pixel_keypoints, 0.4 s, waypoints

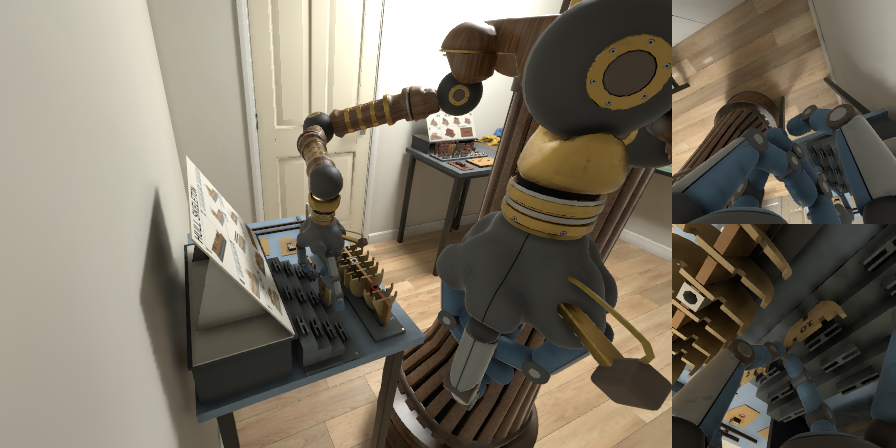R -47 134 902, -8 82 57, -92 16 -36, 3, tips 0 -11 179, 146 0 158, 0 12 179, -146 0 157. L 150 154 329, -3 87 49, -73 31 -61, 6, tips 0 18 169, -25 0 113, -1 -7 177, 15 0 151. Base. Camera 645, 4 -87 -49

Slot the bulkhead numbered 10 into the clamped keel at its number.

R486505488485556488481558490t500513492i492500506m500479487r506500505 L680586500639732504649713496t500498496i499500501m500499499r502500498 B500500500
